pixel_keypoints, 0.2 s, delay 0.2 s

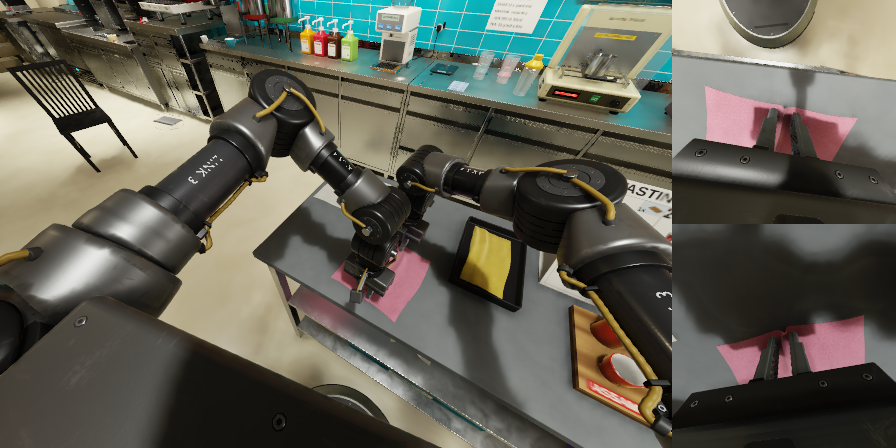R 190 64 716, 0 66 75, 79 46 -40, 16. L 76 175 619, 0 66 75, -79 -46 41, 19. Base. Head 20 49. Camera 594, 0 -66 -75

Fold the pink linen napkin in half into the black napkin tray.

R570491504557527501564534506 L533562506522593502533603508 B500500500
